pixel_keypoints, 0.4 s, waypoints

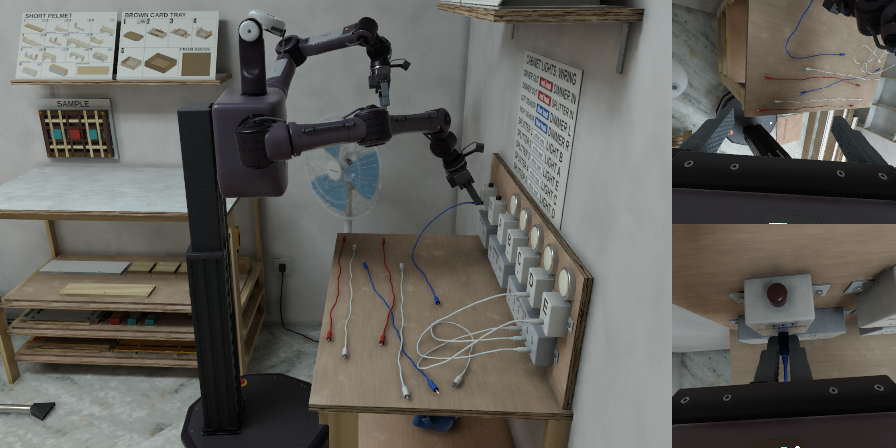R 435 -74 1782, 55 79 27, -7 36 -93, 10. L 163 -382 1906, 10 99 -14, -3 -14 -99, 110. Base. Camera 1622, -1 -93 -37

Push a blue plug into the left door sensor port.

R620415500638459503640465497 L544275500549316500547336500 B500500500
